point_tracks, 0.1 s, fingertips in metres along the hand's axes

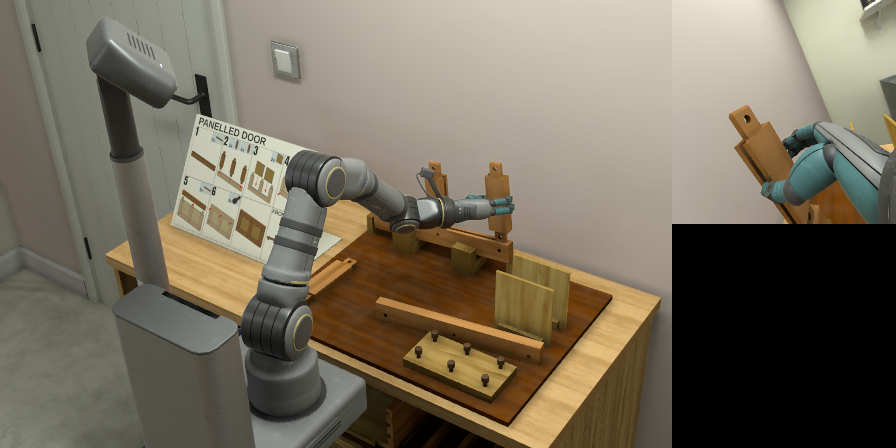R 334 -50 2005, 63 -21 75, 78 19 -60, 37, tips 12 14 104, 20 64 105, 5 64 105. Base. Camera 1269, -6 -84 -54
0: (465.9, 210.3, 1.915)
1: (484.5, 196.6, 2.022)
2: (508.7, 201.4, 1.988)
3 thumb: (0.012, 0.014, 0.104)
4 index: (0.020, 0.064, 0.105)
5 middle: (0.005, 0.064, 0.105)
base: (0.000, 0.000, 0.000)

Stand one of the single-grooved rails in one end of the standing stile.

0: (468.1, 212.6, 1.914)
1: (489.5, 199.2, 2.017)
2: (507.5, 203.0, 1.991)
3 thumb: (0.013, 0.040, 0.097)
4 index: (0.019, 0.050, 0.102)
5 middle: (0.004, 0.050, 0.101)
